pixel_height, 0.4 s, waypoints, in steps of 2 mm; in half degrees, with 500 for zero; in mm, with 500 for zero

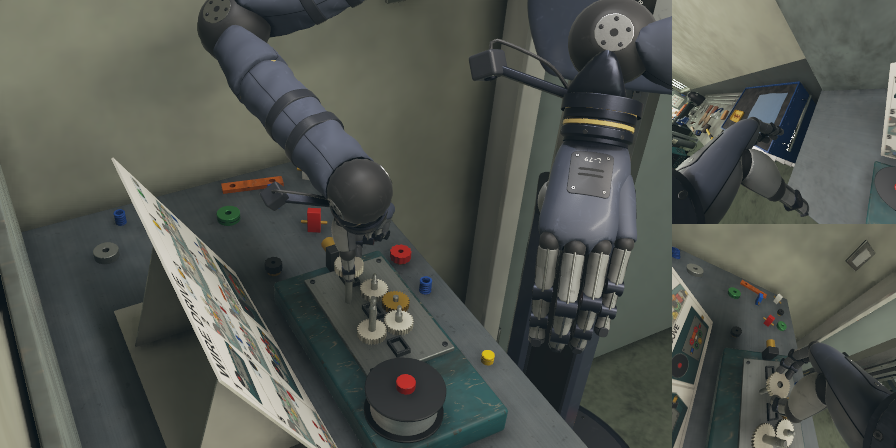R 22 732 843, 0 100 0, 7 0 100, 31, tips 15 24 124, 25 70 126, 6 69 125, -10 42 56, -22 42 50. L 194 500 539, 0 100 0, 26 0 97, 96, tips 15 12 123, 21 -106 124, 4 -106 125, -13 -107 122, -28 -104 102. Camera 1739, 0 62 78, 100 0 0

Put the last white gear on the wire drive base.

R348273492500500500486t501517496i499491498m500492498r500500500l500500500 L548288619500499500500
